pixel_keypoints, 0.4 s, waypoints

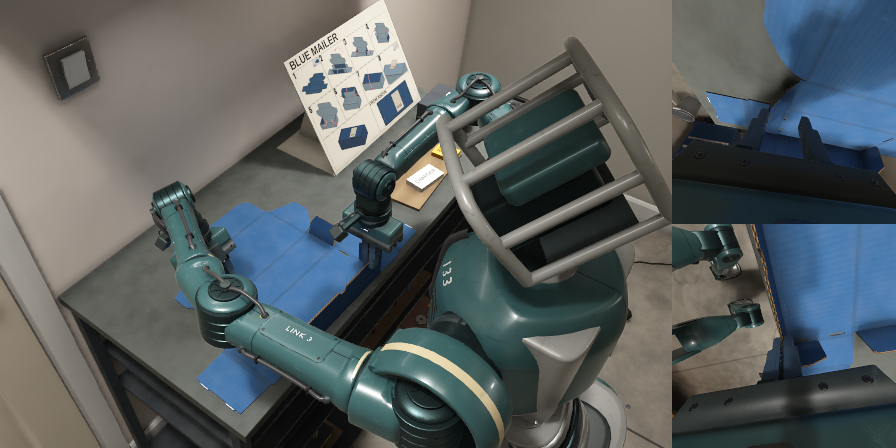R 70 73 1210, 1 72 70, -80 -41 44, 2. L -209 134 1160, 38 83 40, 60 -55 58, 43. Base. Camera 979, 1 -71 -70

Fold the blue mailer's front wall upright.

R534491503536558503529554501 L360523492401585491380612494 B500500500
